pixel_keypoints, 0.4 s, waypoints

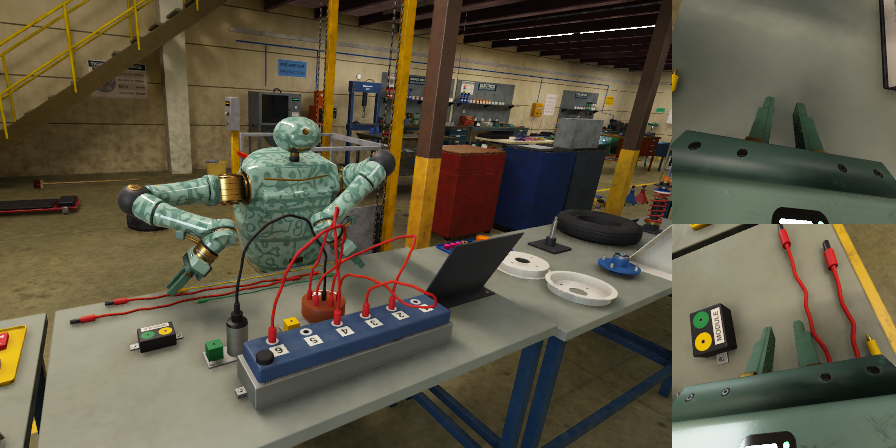R -464 182 1130, -67 74 -7, -42 -30 86, 25. L 79 134 1388, 56 64 53, 45 30 -84, 25. Base. Camera 627, 6 -95 -31

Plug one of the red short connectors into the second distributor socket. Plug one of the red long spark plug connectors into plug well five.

R366548505336600504335590504 L502526504526560502519553503 B500500500
